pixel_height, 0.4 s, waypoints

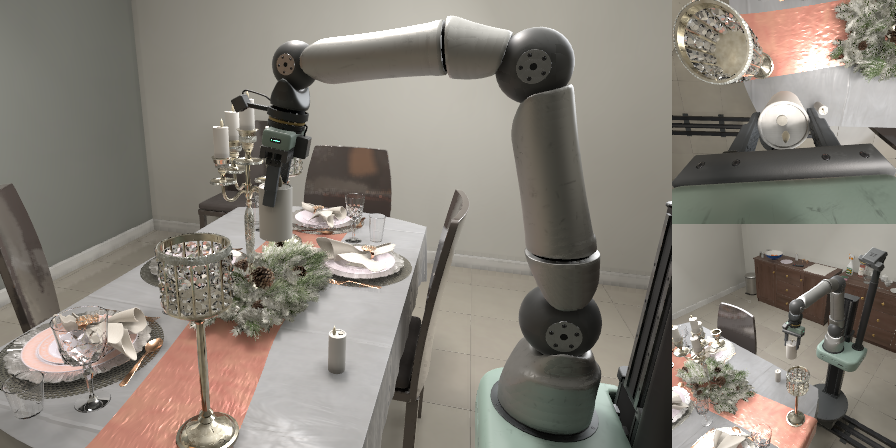R -104 222 834, -17 98 3, 15 0 99, 59. Base. Camera 680, 1 31 95, 100 -2 0

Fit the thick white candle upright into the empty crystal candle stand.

R226181494500499500490 B500500500
